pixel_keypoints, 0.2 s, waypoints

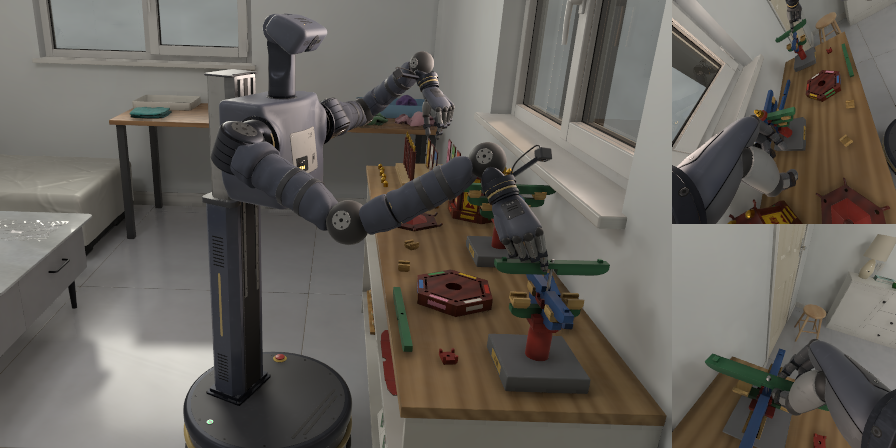R 391 73 1132, 42 85 32, -1 36 -93, 6, tips 15 30 124, 16 58 126, 7 45 63, -10 42 56, -22 41 51. L 295 -275 1806, -3 93 36, -48 -33 81, 20, tips 15 -23 124, 15 -71 125, 6 -44 74, -10 -40 66, -21 -39 60. Base. Camera 694, 3 -94 -35

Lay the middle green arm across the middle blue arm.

R683479502700556499704563504t501514496i502486495m500500500r500501500l500500500 L599304500592362498598365502t500500500i500500500m500500500r500500500l501500499 B500500500
